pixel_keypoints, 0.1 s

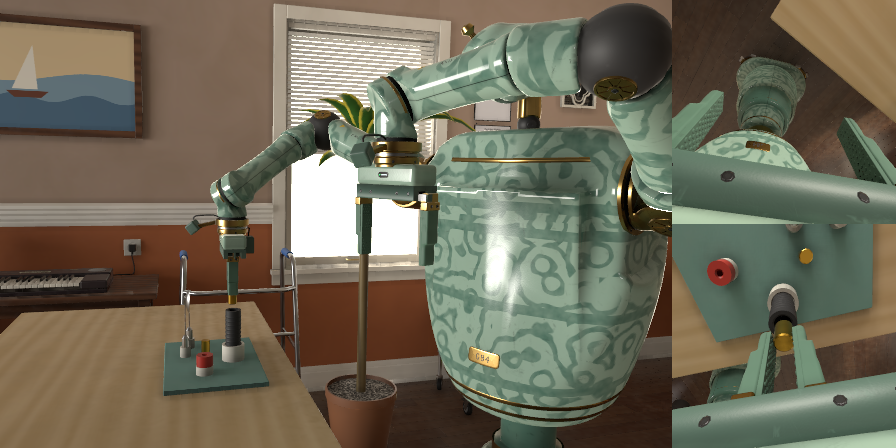R -224 139 1219, -2 99 10, -27 -10 96, 18. L 81 38 792, -2 99 10, -64 -9 76, 110. Base. Camera 432, 2 -99 -10

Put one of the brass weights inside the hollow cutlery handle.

R396515500397599507397595493 L559411500 B500500500
